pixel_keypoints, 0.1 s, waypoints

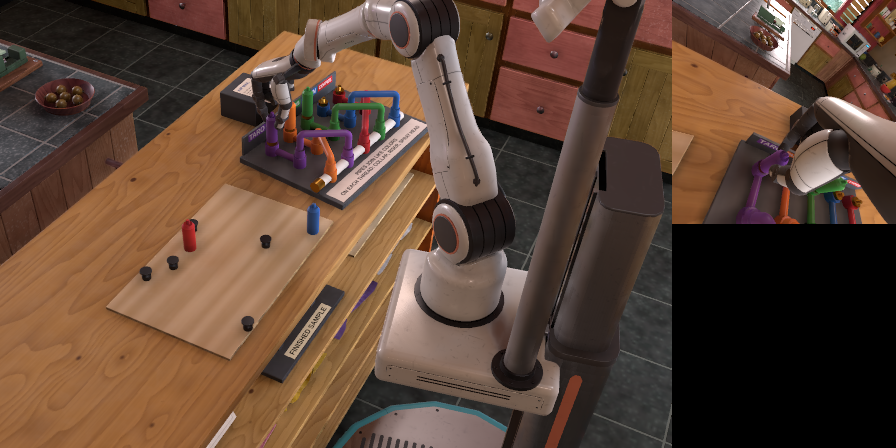R -155 -256 1988, -4 75 66, -73 -48 49, 11, tips 23 44 177, 22 88 179, 10 63 99, -14 59 88, -30 57 80. Base. Camera 1234, 5 -75 -65

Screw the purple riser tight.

R435277500441346499431337500t502496499i499504499m500500500r500500500l500500500 B500500500
